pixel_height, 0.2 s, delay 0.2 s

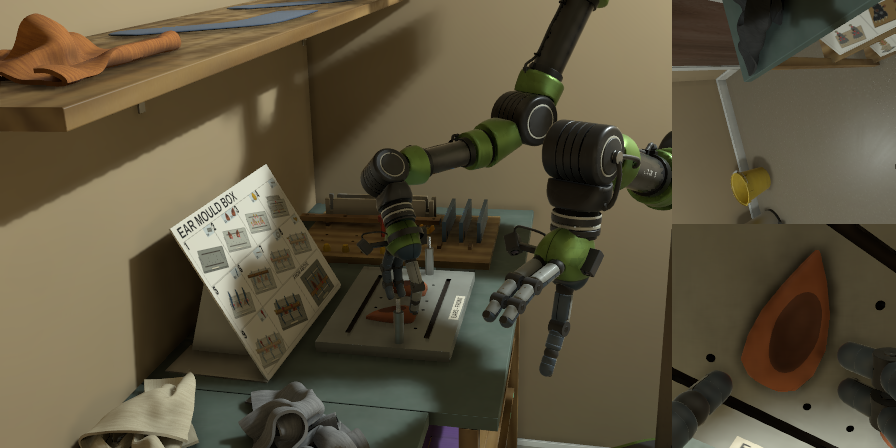R 96 631 1446, 1 100 1, -36 -1 93, 60, tips 0 -39 145, 12 39 146, -12 39 147. L 203 457 907, -52 69 -50, 49 72 48, 126, tips 0 75 145, 12 -74 147, -12 -74 147. Base. Camera 690, -2 31 95, 100 5 0

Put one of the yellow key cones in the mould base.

R404290072500500500499t500500500i500499500m500500500 L525339233 B500500500
